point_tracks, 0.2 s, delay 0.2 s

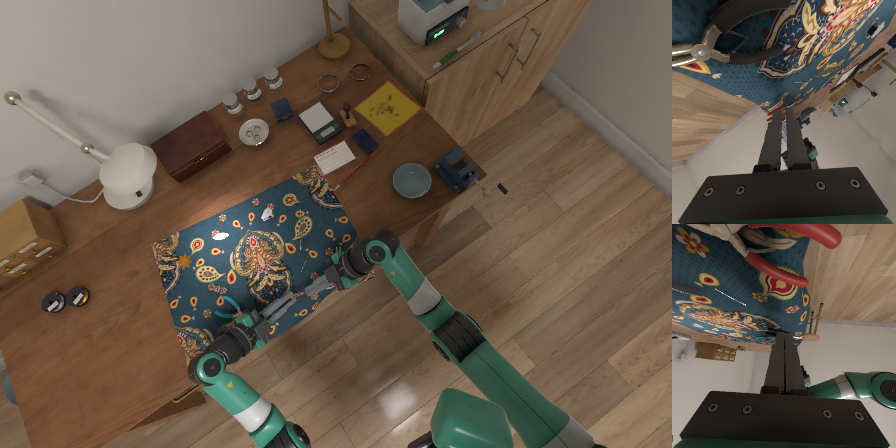R -63 166 895, -66 48 57, 40 87 -27, 0. L -116 185 890, 61 -44 66, -42 -88 -21, 6. Base. Camera 1697, -10 -31 -95
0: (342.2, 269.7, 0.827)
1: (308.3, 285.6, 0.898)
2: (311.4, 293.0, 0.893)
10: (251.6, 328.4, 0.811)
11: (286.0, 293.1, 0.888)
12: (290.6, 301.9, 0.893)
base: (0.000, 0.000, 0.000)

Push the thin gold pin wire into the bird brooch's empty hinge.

0: (343.5, 269.2, 0.828)
1: (309.4, 285.2, 0.899)
2: (312.5, 292.6, 0.894)
10: (251.6, 328.4, 0.811)
11: (286.2, 293.6, 0.888)
12: (290.3, 301.5, 0.893)
